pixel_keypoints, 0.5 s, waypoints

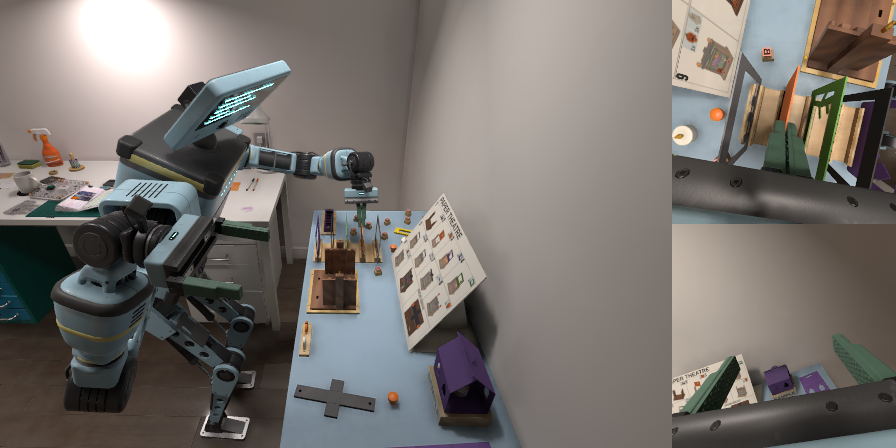R -125 52 511, 99 14 -8, -15 59 -79, 110. L 89 -2 1236, 4 98 20, -100 3 4, 1. Base. Camera 778, 0 -85 -53

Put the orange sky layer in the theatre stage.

L524407430523463431526463432 B500500500
